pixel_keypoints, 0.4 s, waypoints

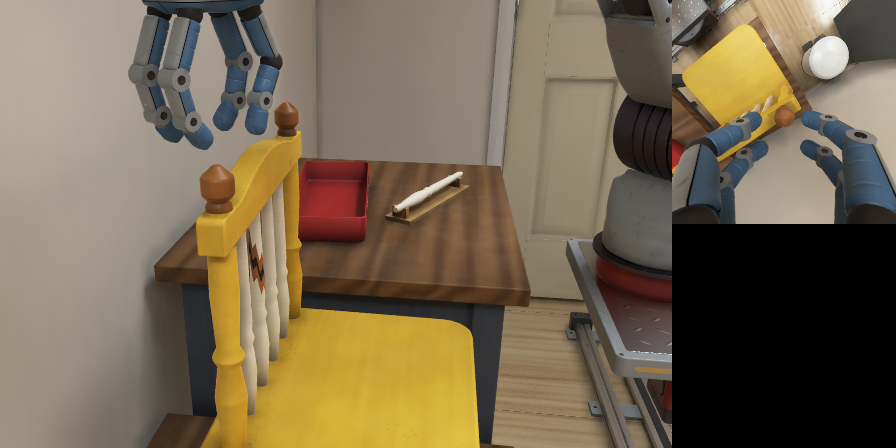R -103 -86 580, 0 93 35, -64 28 -72, 41, tips 18 -31 147, 18 26 147, -18 26 147, -18 -26 147. Base. Camera 1191, 0 -93 -36

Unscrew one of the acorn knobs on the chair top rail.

R367138504399349496353364512t500506499i500494499m500494499r500506499 B500500500
